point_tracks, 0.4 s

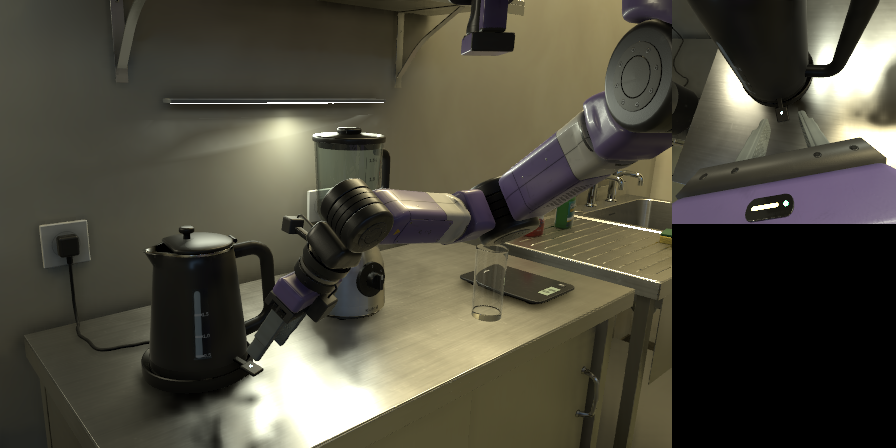R -102 180 853, -50 73 47, 50 -20 84, 49. Camera 1362, 2 -97 -24
0: (304.9, 287.9, 0.797)
1: (253.6, 350.3, 0.824)
2: (281.0, 333.3, 0.882)

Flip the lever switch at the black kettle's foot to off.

0: (290.4, 311.3, 0.812)
1: (240.4, 371.1, 0.840)
2: (268.5, 353.1, 0.898)
